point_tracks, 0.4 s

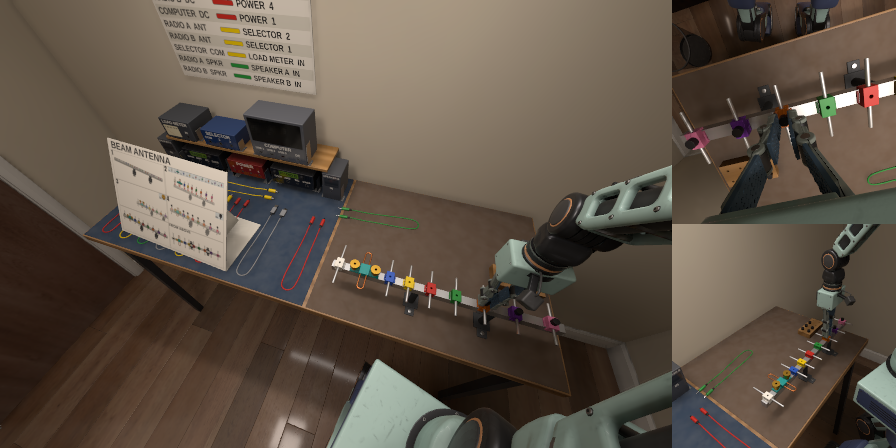R 350 171 565, 0 62 78, -95 -24 19, 13. Head 33 52. Camera 675, 0 -62 -78
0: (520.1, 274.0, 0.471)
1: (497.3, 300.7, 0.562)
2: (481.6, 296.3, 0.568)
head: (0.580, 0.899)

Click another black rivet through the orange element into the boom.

0: (516.0, 277.6, 0.482)
1: (491.1, 302.3, 0.574)
2: (481.9, 299.7, 0.578)
head: (0.577, 0.899)
